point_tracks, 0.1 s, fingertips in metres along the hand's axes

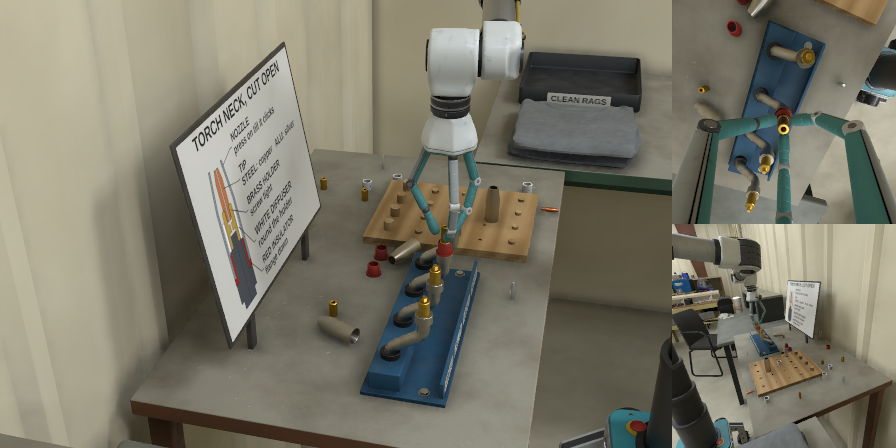R 178 10 1433, 3 88 48, 90 18 -40, 20, tips 0 -17 199, 14 8 199, -14 8 200. Base. Camera 869, -2 -88 -48
0: (447.4, 161.2, 1.376)
1: (433.4, 226.8, 1.441)
2: (457.0, 231.4, 1.425)
3 thumb: (0.000, -0.017, 0.199)
4 index: (0.014, 0.008, 0.199)
5 middle: (-0.014, 0.008, 0.200)
base: (0.000, 0.000, 0.000)

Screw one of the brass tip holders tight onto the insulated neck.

0: (447.8, 161.1, 1.376)
1: (435.7, 230.2, 1.431)
2: (454.1, 227.3, 1.437)
3 thumb: (0.000, -0.012, 0.199)
4 index: (0.010, 0.006, 0.199)
5 middle: (-0.009, 0.005, 0.200)
